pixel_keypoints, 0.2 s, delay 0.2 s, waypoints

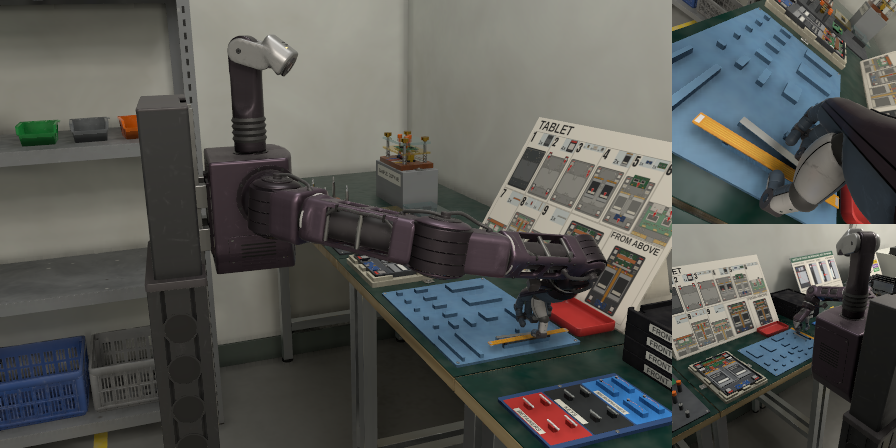R 355 200 1214, -7 97 25, -24 -26 93, 17, tips 14 19 90, 14 61 91, 5 37 61, -8 34 55, -18 33 50. Base. Camera 565, -2 -96 -28

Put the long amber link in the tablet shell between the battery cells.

R700575500694672504686661498t500505500i500493501m500500502r500500501l500500501 B501500500
